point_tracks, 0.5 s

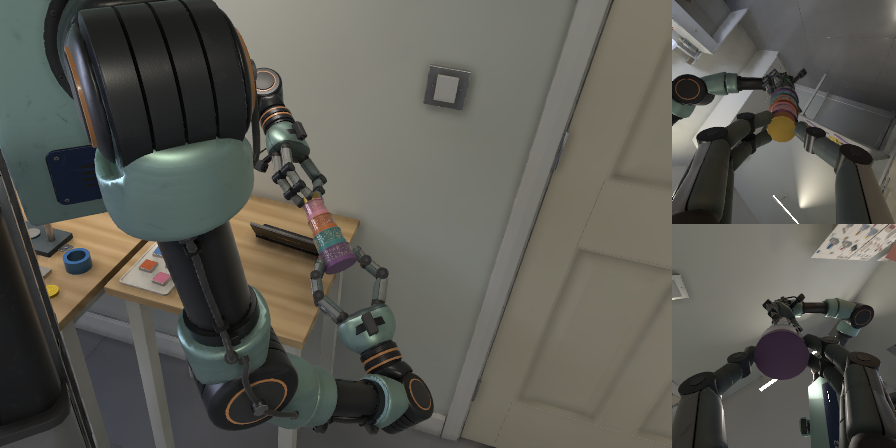R 4 64 884, -39 -84 37, -92 35 -16, 47, tips 0 -36 145, 12 28 146, -12 28 146. L -44 -47 932, 38 84 -38, 60 8 79, 22, tips 0 19 144, 12 -20 146, -12 -20 146. Base. Camera 804, 7 -81 -58
0: (368.3, 330.8, 0.839)
1: (356.4, 255.4, 0.889)
2: (318.5, 270.5, 0.878)
3: (0.000, -0.036, 0.145)
4: (0.012, 0.028, 0.146)
5: (-0.012, 0.028, 0.146)
10: (284.8, 140.4, 0.978)
11: (316.9, 197.1, 0.949)
12: (301.3, 194.1, 0.916)
13: (0.000, 0.019, 0.144)
14: (0.012, -0.020, 0.146)
15: (-0.012, -0.020, 0.146)
base: (0.000, 0.000, 0.000)

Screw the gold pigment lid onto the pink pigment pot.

0: (368.0, 329.4, 0.839)
1: (351.8, 256.4, 0.891)
2: (322.6, 266.9, 0.878)
3: (0.000, -0.003, 0.134)
4: (0.012, 0.001, 0.137)
5: (-0.012, 0.001, 0.137)
10: (285.0, 141.4, 0.978)
11: (314.9, 197.0, 0.942)
12: (303.9, 195.9, 0.922)
13: (0.000, -0.009, 0.130)
14: (0.012, 0.004, 0.137)
15: (-0.012, 0.004, 0.137)
